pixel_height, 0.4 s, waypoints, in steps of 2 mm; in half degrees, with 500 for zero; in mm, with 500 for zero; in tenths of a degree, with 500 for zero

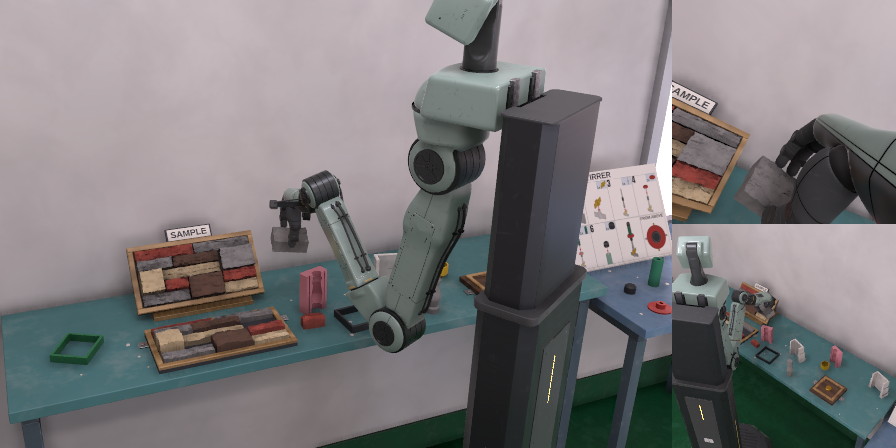R -98 790 1805, -16 95 28, -17 -30 94, 51, tips 19 18 149, 31 88 150, 8 88 150, -14 52 68. Base. Camera 1802, 1 39 92, 100 -2 0

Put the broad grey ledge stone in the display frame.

R268257490490483487485t502525496i499488498m500489497r500500500
